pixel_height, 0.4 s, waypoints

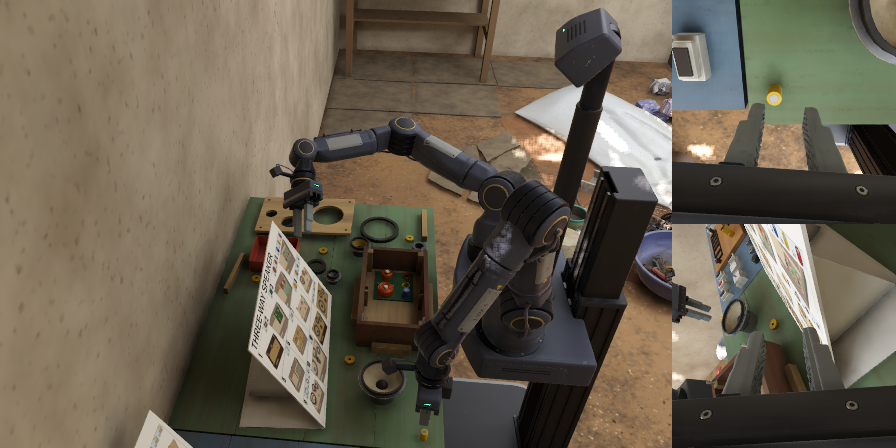R -81 989 1244, 2 49 -87, -68 65 35, 30. L 197 1126 789, 0 100 1, 18 -1 98, 30. Base. Camera 1209, 0 61 79, 100 -1 0

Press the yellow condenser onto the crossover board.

R315233208557487498500 L426417078500501501500 B500500500
